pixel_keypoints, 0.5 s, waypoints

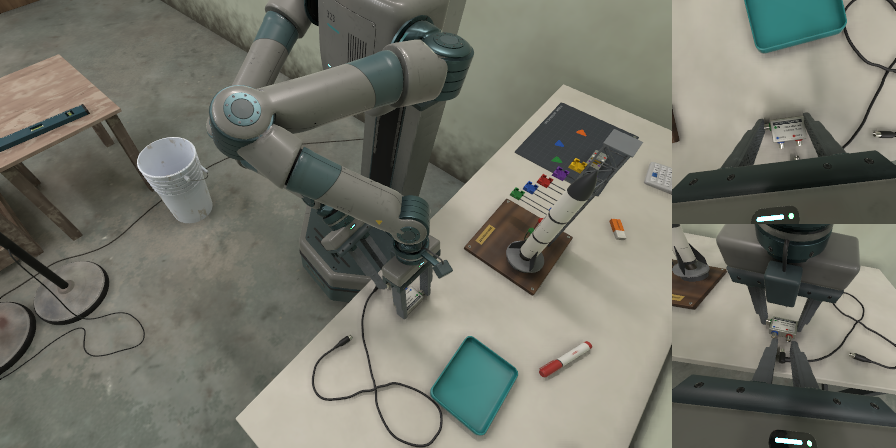R 114 128 859, 58 79 21, -67 61 -43, 23. L 178 176 848, 17 71 68, -73 56 -40, 72. Camera 1612, 0 -57 -82

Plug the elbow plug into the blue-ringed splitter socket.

R517527511553575513542595512 L575564500564630503588596498
